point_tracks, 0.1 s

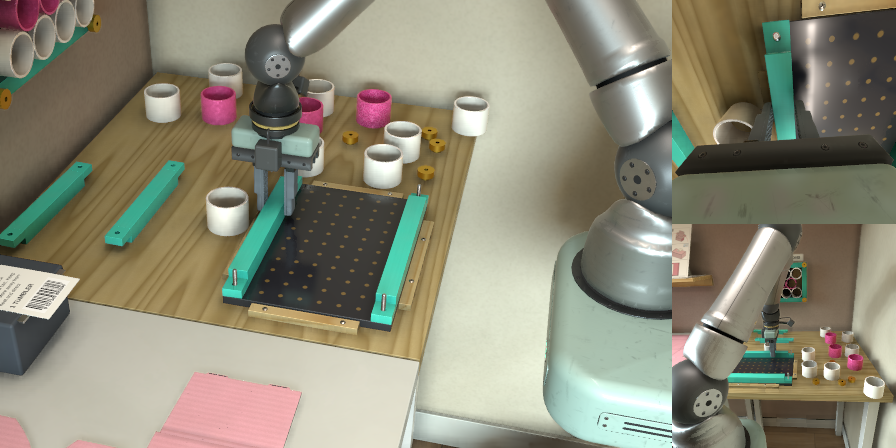R -84 -30 1333, -3 83 55, 97 15 -18, 28. Camera 747, 3 -83 -55
0: (274.6, 125.9, 1.266)
1: (258.7, 199.4, 1.337)
2: (291.5, 204.5, 1.328)

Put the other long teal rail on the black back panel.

0: (274.7, 126.4, 1.267)
1: (255.0, 199.2, 1.339)
2: (295.5, 205.5, 1.328)
